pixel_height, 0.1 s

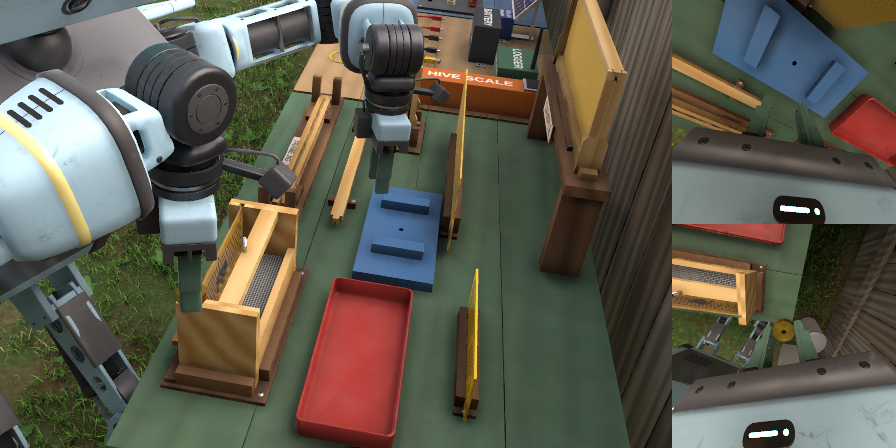R -109 481 572, 0 100 0, 21 0 -98, 28. L 111 590 987, 1 100 -1, 16 -1 -99, 34. Base. Camera 698, 4 57 82, 100 -8 0

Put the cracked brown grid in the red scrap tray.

R189285218500500500472 L358172137499477501500 B500500500
